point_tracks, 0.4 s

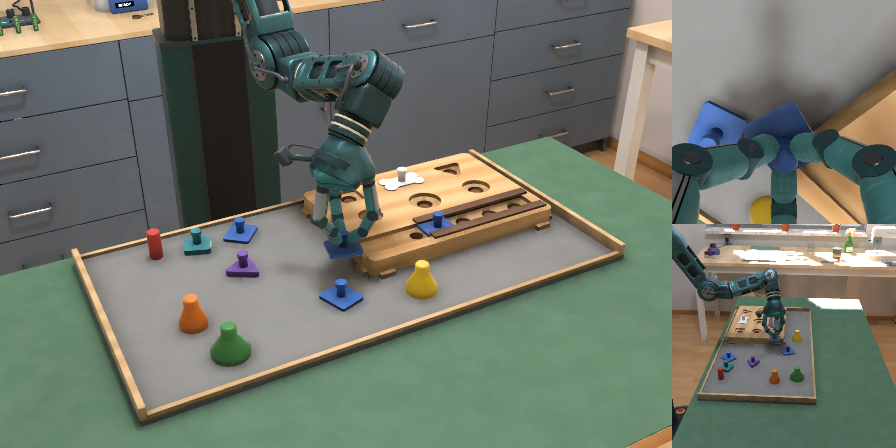R 10 14 1202, 1 87 50, 71 -36 61, 12, tips 0 -13 151, 12 7 151, -13 8 151. Base. Camera 699, -2 -86 -50
0: (341.2, 161.4, 1.142)
1: (334.5, 235.7, 1.192)
2: (349.0, 228.1, 1.211)
3: (0.000, -0.013, 0.151)
4: (0.012, 0.007, 0.151)
5: (-0.013, 0.008, 0.151)
base: (0.000, 0.000, 0.000)

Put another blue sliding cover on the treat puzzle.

0: (392.4, 144.5, 1.179)
1: (387.6, 216.1, 1.232)
2: (394.6, 211.0, 1.246)
3: (0.000, 0.001, 0.143)
4: (-0.006, -0.003, 0.139)
5: (0.006, -0.003, 0.139)
